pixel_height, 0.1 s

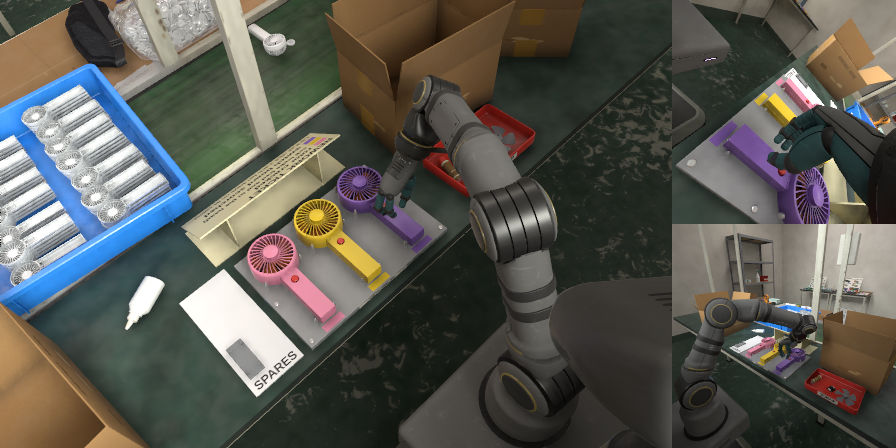R 28 850 605, 0 100 0, -75 0 -66, 14, tips 13 26 104, 18 52 105, 3 53 105. Base. Camera 922, -8 83 56, 100 10 0

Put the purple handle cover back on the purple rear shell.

R396204079500500500509t499494500i500506500m500506500 B500500500
